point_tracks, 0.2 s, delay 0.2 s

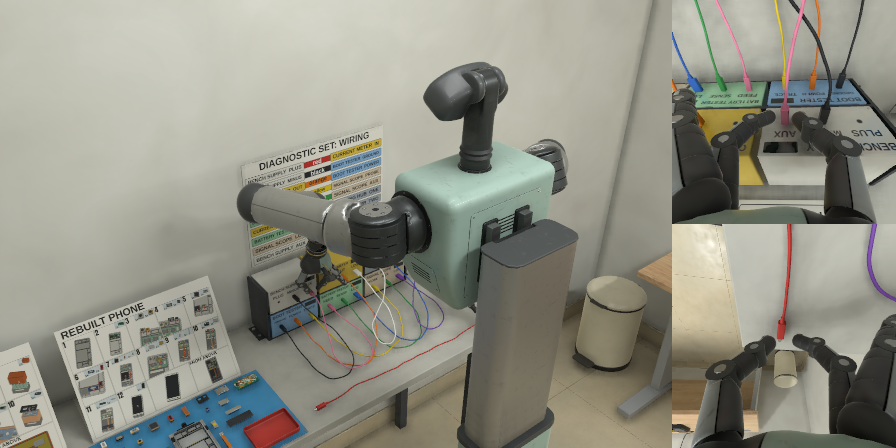R 445 269 2002, 16 76 63, -72 -34 60, 18, tips 0 -18 145, 23 101 130, 0 17 146, -23 103 129. L -68 191 1949, -8 75 66, -88 25 -40, 17, tips 0 18 145, 23 -94 136, 0 -17 146, -23 -96 134. Base. Camera 1299, -3 -86 -50
0: (478.5, 282.6, 1.927)
1: (484.6, 312.6, 1.991)
2: (474.2, 307.4, 2.013)
3: (0.000, -0.018, 0.145)
4: (0.023, 0.101, 0.130)
5: (0.000, 0.017, 0.146)
6: (-0.023, 0.103, 0.129)
10: (314.8, 257.9, 1.870)
11: (306.8, 288.2, 1.941)
12: (317.9, 284.6, 1.956)
13: (0.000, 0.018, 0.145)
14: (0.023, -0.094, 0.136)
15: (0.000, -0.017, 0.146)
16: (-0.023, -0.096, 0.134)
base: (0.000, 0.000, 0.000)

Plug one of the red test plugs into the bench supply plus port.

0: (478.5, 282.5, 1.927)
1: (484.6, 312.6, 1.990)
2: (474.1, 307.4, 2.013)
3: (0.000, -0.019, 0.145)
4: (0.023, 0.102, 0.129)
5: (0.000, 0.018, 0.146)
10: (323.9, 257.7, 1.808)
11: (314.8, 289.6, 1.878)
12: (326.0, 285.3, 1.895)
13: (0.000, 0.019, 0.144)
14: (0.023, -0.102, 0.130)
16: (-0.023, -0.102, 0.130)
